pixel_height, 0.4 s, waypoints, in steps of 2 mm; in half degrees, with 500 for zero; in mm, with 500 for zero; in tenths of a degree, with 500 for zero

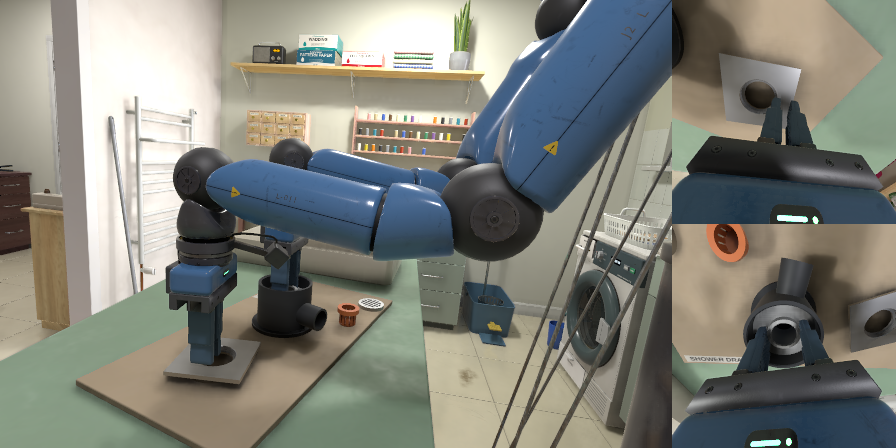R -74 240 643, 0 100 0, -23 0 -97, 43. L -152 264 455, 1 100 0, -8 0 -100, 12. Base. Camera 1180, 1 18 98, 100 -7 0

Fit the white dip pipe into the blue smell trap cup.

R284292464500500500490 L205349458 B500500500
